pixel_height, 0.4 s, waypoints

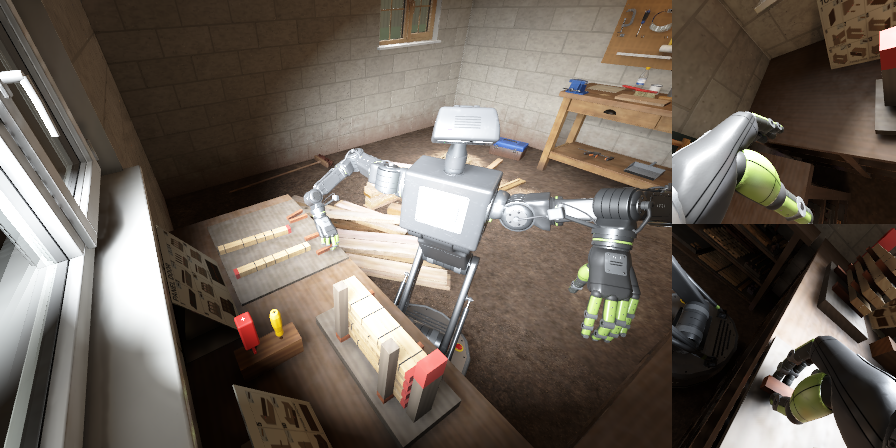R -51 865 1033, 1 100 -2, 52 -2 -85, 13, tips 15 32 124, 24 60 125, 7 61 125, -10 40 66, -21 39 60. L 490 534 409, 0 100 0, 32 0 95, 96, tips 15 12 123, 21 -106 124, 4 -106 125, -13 -107 122, -28 -104 102. Base. Camera 896, -2 59 81, 100 3 0

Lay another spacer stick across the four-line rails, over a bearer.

R330239062500500500487t501516495i499492498m499494497r500500495l501500496 L580308362 B500500500
